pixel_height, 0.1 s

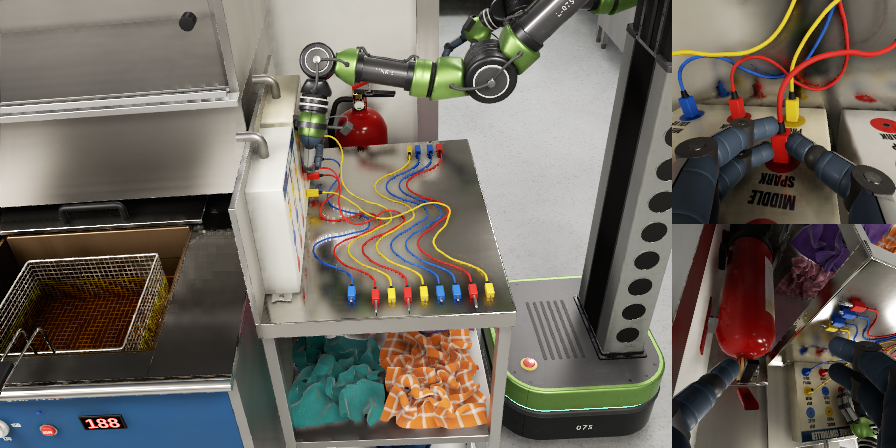R 239 735 1618, -62 73 -28, 42 0 -91, 71, tips 0 -45 145, 12 44 147, -12 44 147. L -121 763 1236, -12 97 19, -16 17 -97, 5, tips 0 9 143, 12 -12 146, -12 -14 146. Base. Camera 878, -5 60 80, 100 9 0

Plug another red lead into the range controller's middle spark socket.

R450069142500500500501i500500500m500500500 L311165115500500500495t500499500i500503499m500505498 B500500500
